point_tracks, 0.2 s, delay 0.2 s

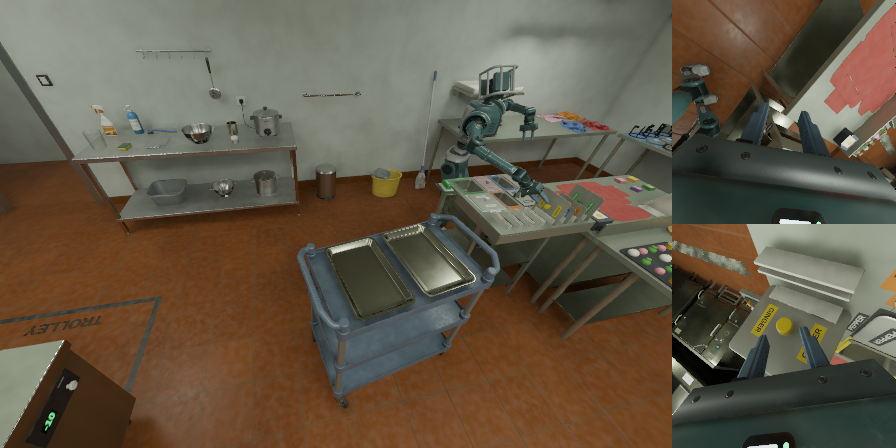R 1186 -133 1528, 72 68 13, -18 0 98, 44. L 1527 -671 2113, 21 90 38, 61 18 -77, 42. Base. Camera 1882, 3 -76 -64
0: (528.0, 185.3, 1.513)
1: (546.4, 199.3, 1.497)
2: (536.0, 200.3, 1.560)
10: (527.9, 123.0, 2.067)
11: (531.5, 138.5, 2.089)
12: (522.4, 138.9, 2.137)
base: (0.000, 0.000, 0.000)

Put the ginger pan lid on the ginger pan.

0: (532.7, 191.2, 1.520)
1: (551.1, 205.3, 1.504)
2: (540.5, 206.1, 1.567)
10: (528.1, 123.1, 2.066)
11: (531.7, 138.6, 2.089)
12: (522.5, 139.0, 2.136)
